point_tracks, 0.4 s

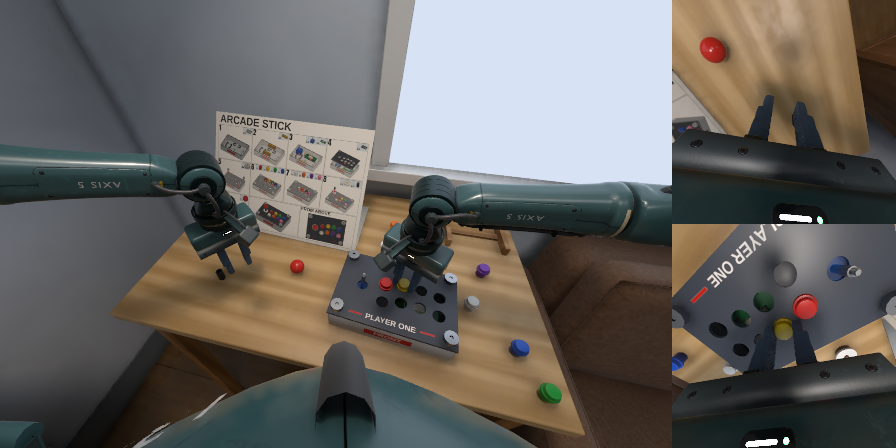R 141 118 514, 0 72 69, -77 -45 46, 22. L -201 79 521, 1 72 69, -78 43 -45, 27. Base. Camera 510, 0 -72 -69
0: (417.6, 241.3, 0.431)
1: (413.4, 286.6, 0.504)
2: (395.0, 275.2, 0.524)
10: (218.6, 218.7, 0.438)
11: (226.4, 267.2, 0.511)
12: (248.1, 255.8, 0.532)
base: (0.000, 0.000, 0.000)

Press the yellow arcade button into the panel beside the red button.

0: (417.9, 240.5, 0.429)
1: (417.1, 288.2, 0.500)
2: (392.1, 272.7, 0.526)
10: (218.8, 218.8, 0.438)
11: (226.5, 267.3, 0.511)
12: (248.2, 255.9, 0.532)
